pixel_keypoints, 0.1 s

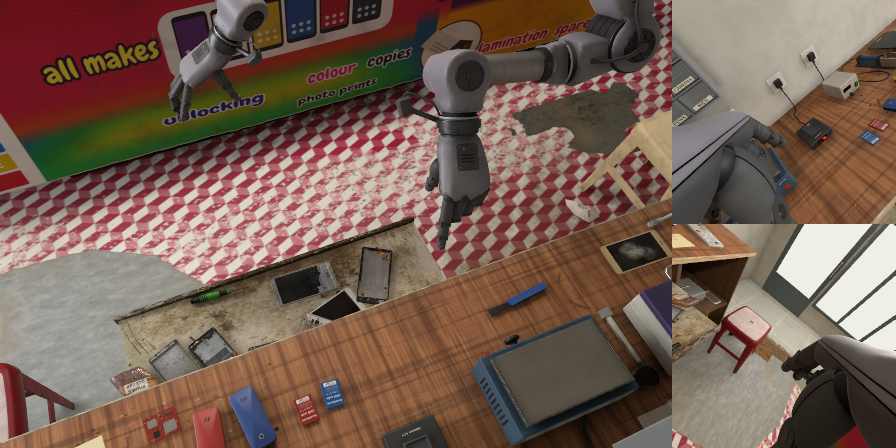R -264 -247 1207, -2 53 85, -92 32 -22, 96, tips 15 -12 123, 26 105 124, 5 106 125, -16 106 122, -40 102 103. L 168 -18 950, -9 60 79, -16 -80 58, 72, tips 15 12 123, 26 -105 125, 5 -43 74, -11 -40 66, -27 -38 60. Base. Camera 1220, 2 -53 -85

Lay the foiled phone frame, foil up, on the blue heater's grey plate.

R362256500399311500346334500 L620407499595452498609515501t500500500i500501500m500500500r500500500l500500500 B509448500
